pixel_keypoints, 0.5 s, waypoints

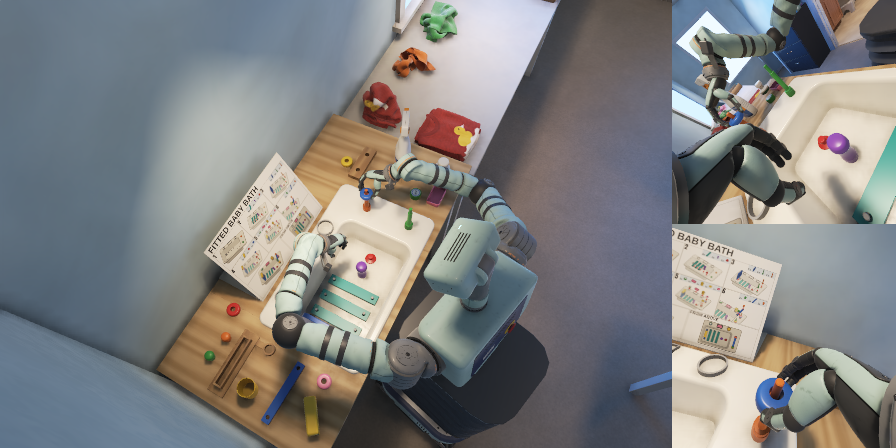R 110 -112 1629, -27 71 66, -72 -60 35, 37, tips 13 14 104, 18 64 106, 4 63 105. L 6 91 1566, 8 47 88, -69 66 -29, 30, tips 12 -18 104, 18 -60 105, 3 -60 105. Base. Camera 1597, -8 -47 -88

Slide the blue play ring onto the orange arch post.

R541415510534460511526450508t501514498i500492499m500495499 L495515495493549494504529497t501508500i500491500m500490500 B500500500
